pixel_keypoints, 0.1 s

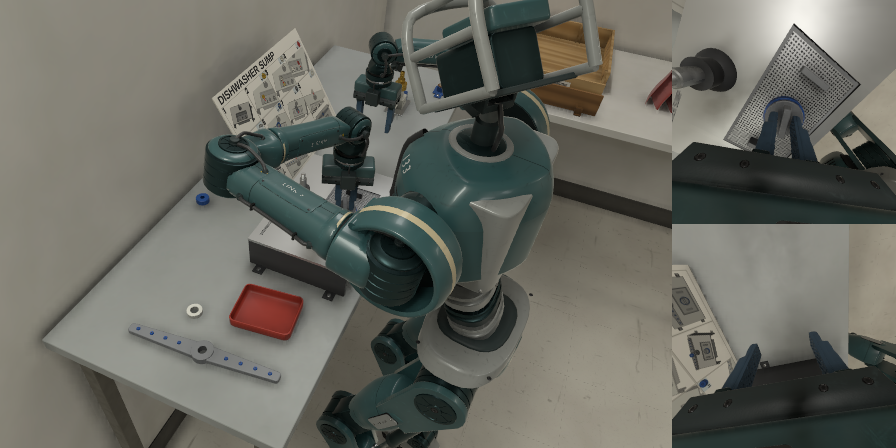R 99 -263 1410, -6 72 69, 92 31 -25, 68. L 20 -47 1216, -6 72 69, 100 5 3, 19. Base. Camera 913, 6 -72 -69

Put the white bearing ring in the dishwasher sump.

L512403498517468498497466498 B500500500
